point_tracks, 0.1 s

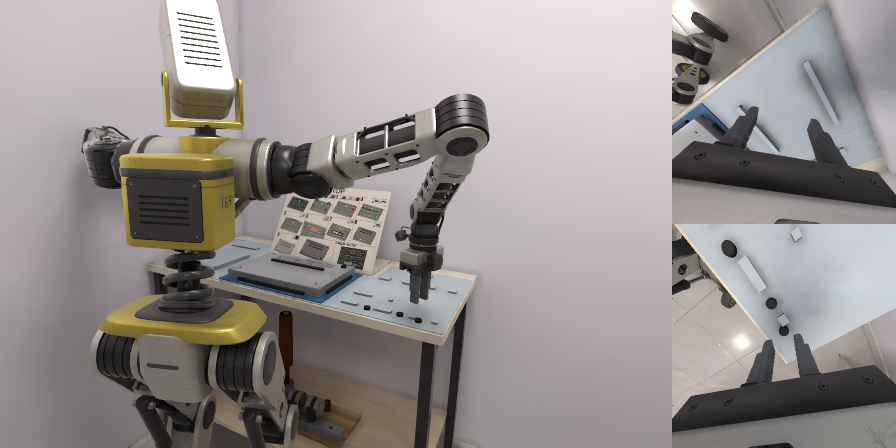R 202 175 953, -3 98 21, 74 -12 66, 28. L -479 5 1357, -2 98 19, -27 -19 94, 70. Base. Camera 427, 3 -98 -20
0: (421.8, 247.4, 0.927)
1: (412.2, 297.5, 0.937)
2: (424.1, 292.7, 0.968)
10: (194.8, 189.9, 1.333)
11: (197.2, 222.0, 1.399)
12: (195.7, 227.1, 1.315)
base: (0.000, 0.000, 0.000)

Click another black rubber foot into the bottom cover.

0: (422.4, 250.9, 0.927)
1: (412.9, 301.0, 0.936)
2: (424.7, 296.1, 0.968)
10: (194.8, 189.9, 1.334)
11: (197.3, 222.0, 1.399)
12: (195.8, 227.1, 1.315)
